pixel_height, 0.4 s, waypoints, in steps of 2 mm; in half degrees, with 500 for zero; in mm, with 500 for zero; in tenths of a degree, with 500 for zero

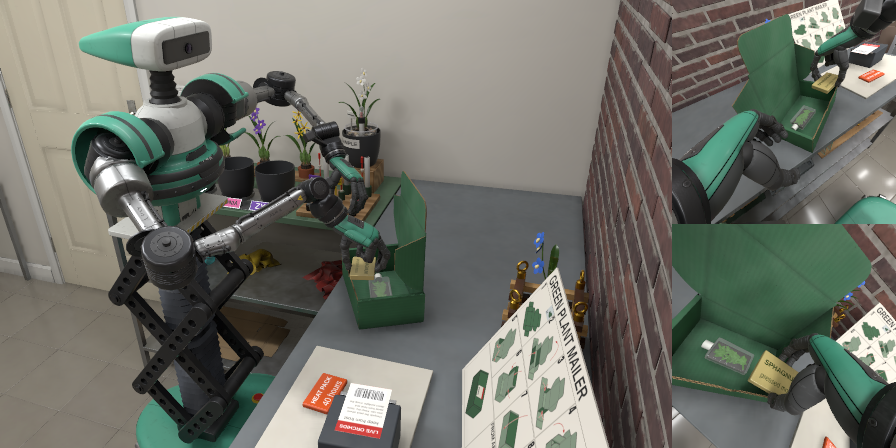R 41 662 1098, 1 100 0, 100 -1 -10, 50, tips 15 13 125, 24 78 125, 6 78 125, -10 42 56, -22 42 51. L -8 635 1358, -21 90 -37, -83 3 55, 51, tips 15 -14 125, 21 -80 126, 4 -80 125, -12 -81 121, -28 -83 110. Base. Camera 1650, -2 45 89, 100 4 0

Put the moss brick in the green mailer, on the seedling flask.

R379261474500485501485t501513499i499494500m500494499r500500500l501499501 L340206508500500500501i500500500m500500500r500500500l500499500 B500500500
